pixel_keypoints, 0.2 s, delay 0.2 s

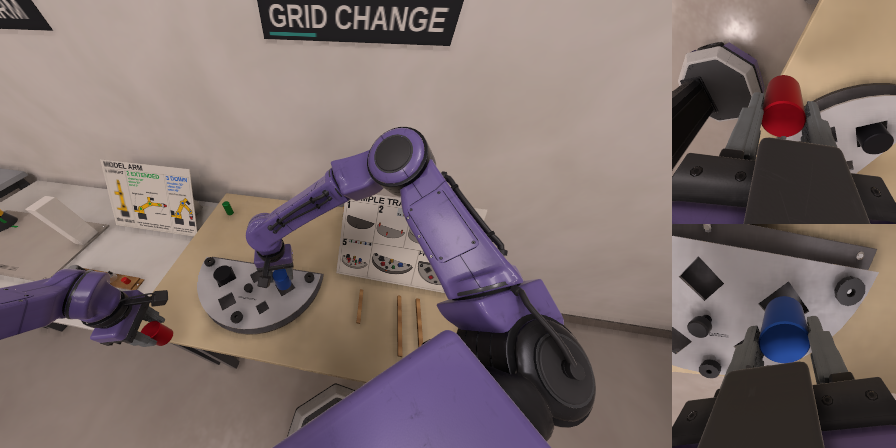R -166 155 682, 0 66 75, 99 -13 11, 47. L -442 257 543, 0 66 75, -11 -75 66, 41. Base. Camera 733, 0 -66 -75

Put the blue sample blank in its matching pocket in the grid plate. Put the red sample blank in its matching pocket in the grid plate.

R436543502435578502454573501 L280630498319650475315664523 B500500500
